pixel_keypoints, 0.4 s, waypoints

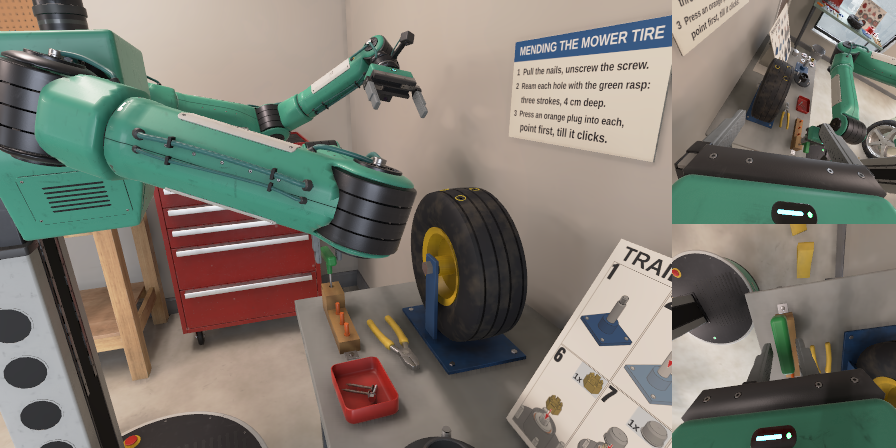R -17 68 883, 6 96 29, 97 -13 21, 34. L 145 -264 925, 16 80 -57, -93 -6 -36, 110. Base. Camera 483, -6 -94 -32

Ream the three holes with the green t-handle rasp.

R490504526481585523505579523 L550278501537318501587332501 B500500500
